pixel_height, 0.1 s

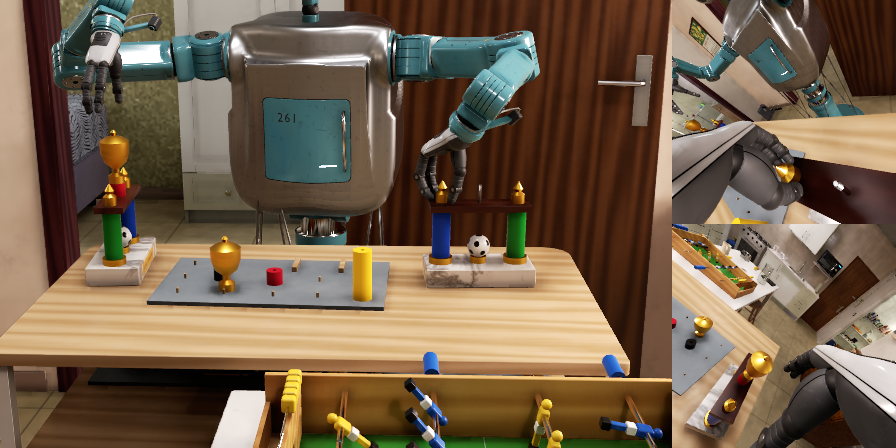R -451 300 1929, 0 100 0, -18 0 -98, 96, tips 15 -12 123, 21 106 124, 4 106 125. L 192 450 1766, 1 100 0, 75 -1 -66, 25, tips 16 -27 124, 24 -66 125, 6 -66 125. Base. Camera 617, 0 27 96, 100 1 0

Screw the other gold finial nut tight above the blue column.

R106101317500500500500 L441193168499438500499t500500500i500501500m500501500
